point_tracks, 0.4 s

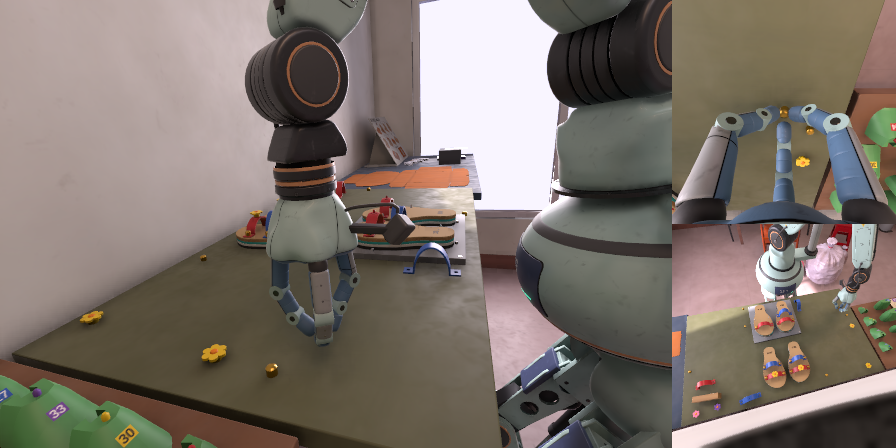R -17 112 377, 8 95 29, -76 24 -61, 12, tips 0 -14 146, 12 8 146, -11 6 145. Base. Camera 254, -8 -95 -29
0: (308.9, 220.8, 0.342)
1: (330.6, 318.6, 0.386)
2: (308.3, 330.8, 0.367)
3: (0.000, -0.014, 0.146)
4: (0.012, 0.008, 0.146)
5: (-0.011, 0.006, 0.145)
base: (0.000, 0.000, 0.000)

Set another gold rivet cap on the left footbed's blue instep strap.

0: (328.7, 188.6, 0.428)
1: (339.5, 270.6, 0.476)
2: (333.3, 280.0, 0.451)
3: (0.000, -0.013, 0.145)
4: (0.011, 0.006, 0.145)
5: (-0.010, 0.006, 0.145)
